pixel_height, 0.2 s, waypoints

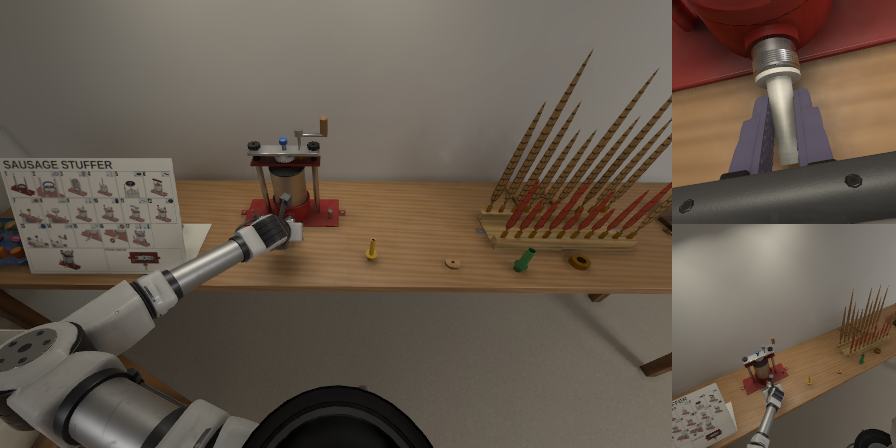R -142 583 558, 1 71 71, 100 -1 -1, 16. Base. Camera 615, 0 70 71, 100 0 0

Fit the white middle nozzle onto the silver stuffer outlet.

R287230031501500500515 B500500500
